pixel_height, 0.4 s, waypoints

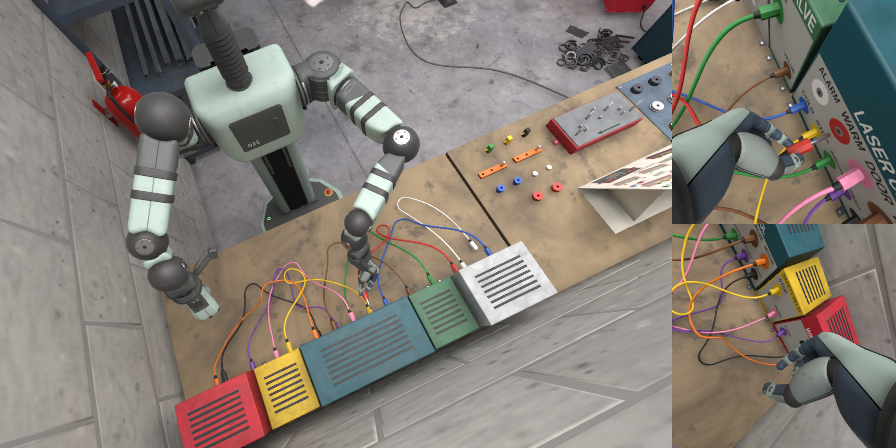R -374 774 101, -34 90 28, 44 42 -79, 12, tips 12 22 105, 13 57 105, 5 36 62, -8 34 55. L 8 949 140, -28 58 -76, -65 -70 -29, 4, tips 15 -27 104, 14 -51 105, 6 -38 52, -9 -37 47. Base. Camera 1092, -7 93 35, 100 8 0

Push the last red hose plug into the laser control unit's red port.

R210297318500500500499t499500500i500500500m500500500r500500500 L363292142500500500496t501489497i502511496m500500500r500500500 B500500500
